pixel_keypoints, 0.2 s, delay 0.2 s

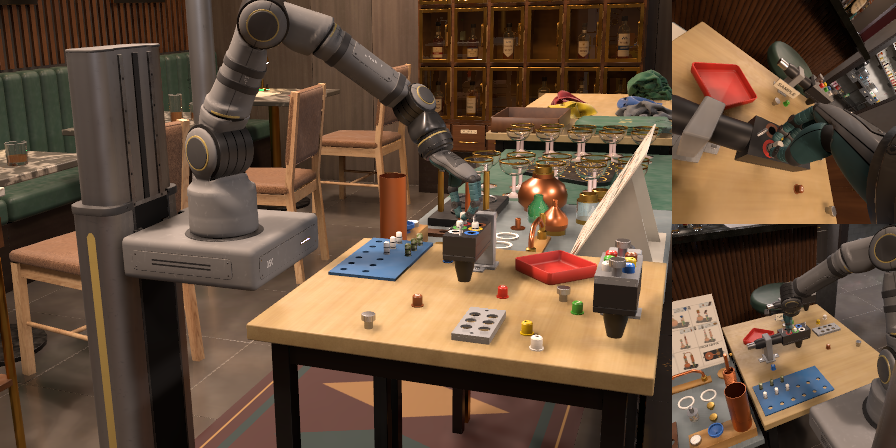R 229 -21 1506, 3 97 25, 67 17 -72, 6, tips 13 31 105, 20 50 105, 5 50 105. Base. Camera 488, -3 -97 -25

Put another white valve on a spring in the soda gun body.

R626387501618482502631486499t500498500i500503500m500502500
